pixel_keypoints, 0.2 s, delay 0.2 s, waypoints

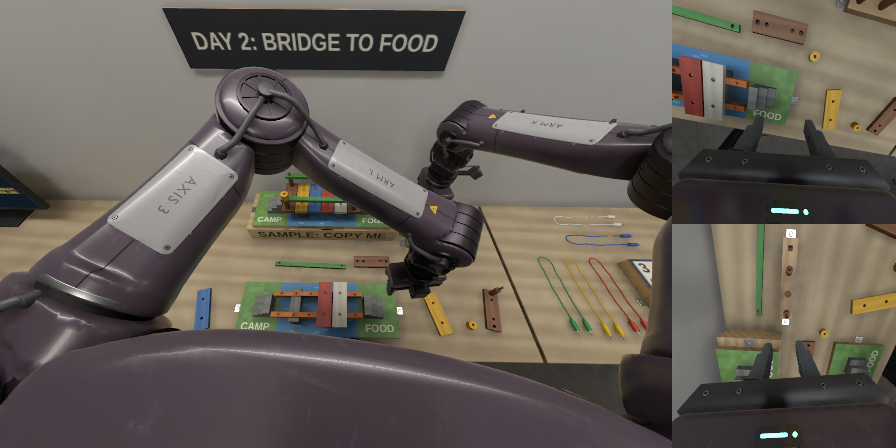R 264 -46 679, 0 56 83, 13 82 -55, 33. L 168 162 560, 0 55 83, 99 -9 6, 58. Base. Head 8 56. Camera 747, 0 -55 -83

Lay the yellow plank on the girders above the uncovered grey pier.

R603435498585467498590487498 L583569498584594498554598498 B492416532
